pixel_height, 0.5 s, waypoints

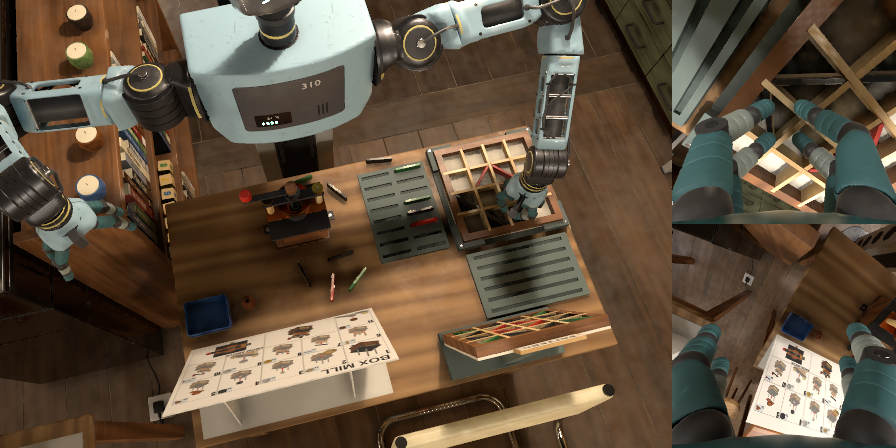R -440 879 307, 0 100 0, 73 0 68, 112, tips 19 -66 131, 19 66 131, -19 66 131, -19 -66 131. L 403 1196 503, 1 100 -1, -83 1 56, 16, tips 18 16 131, 19 -16 131, -19 -16 131, -19 16 131. Base. Camera 1232, -2 93 36, 100 2 0

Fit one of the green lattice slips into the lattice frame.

R093242353r500500500 L483215065500500501501t500500500i500499500m500499500r500501500 B500500500
